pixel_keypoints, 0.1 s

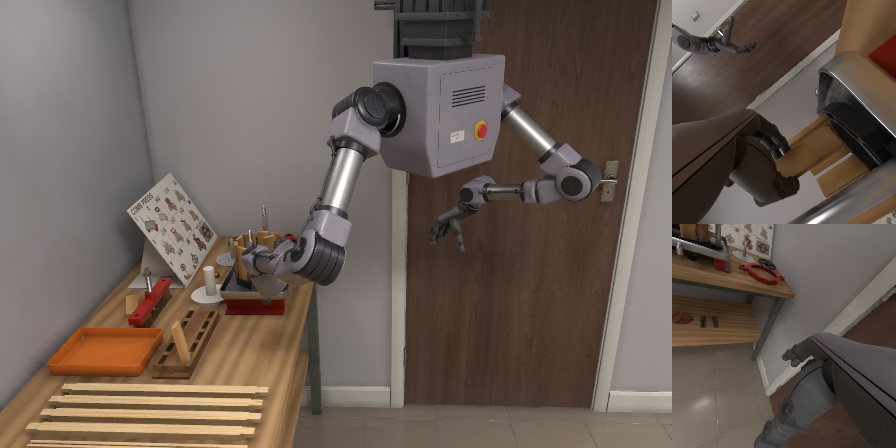R 359 68 1817, -2 98 21, -67 -16 72, 96, tips 15 -12 123, 26 105 124, 5 106 125, -16 106 122, -40 102 103. L -187 76 1630, -54 -30 78, -84 21 -50, 30, tips 14 -23 124, 22 -68 125, 5 -68 125, -12 -43 55, -28 -40 51. Base. Camera 815, -3 -93 -36

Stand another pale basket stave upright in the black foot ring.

R611476500t500500500r500500500 L455560501429540503441536499t503469489i499517495m500516494r500500500l500500500 B500500500
